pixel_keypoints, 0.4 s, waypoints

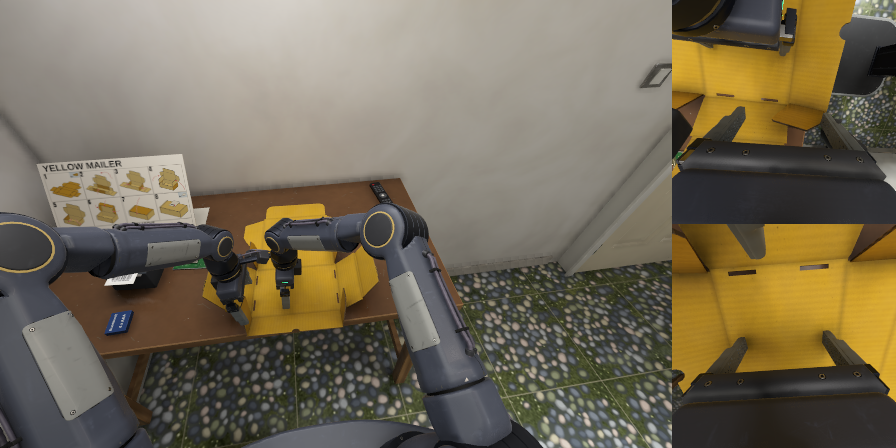R -147 187 875, -9 71 70, -12 -70 70, 110. L -236 197 772, 11 71 70, 13 69 -72, 110. Base. Camera 766, 0 -71 -71

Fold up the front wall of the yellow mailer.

R449560507451628503449568509 L395549539409615553412567523 B500500500
